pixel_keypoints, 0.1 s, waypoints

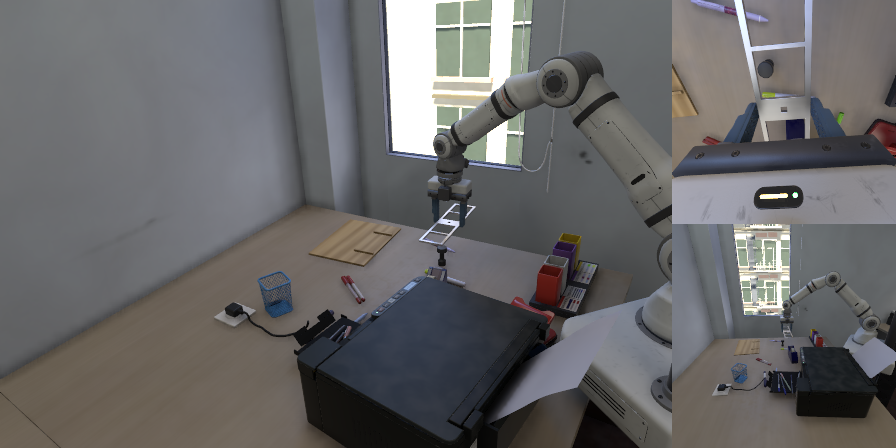R 321 -11 1402, 9 90 43, 84 17 -52, 65. Base. Camera 785, -9 -90 -43

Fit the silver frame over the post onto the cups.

R644430468628487467656493471 B500500500
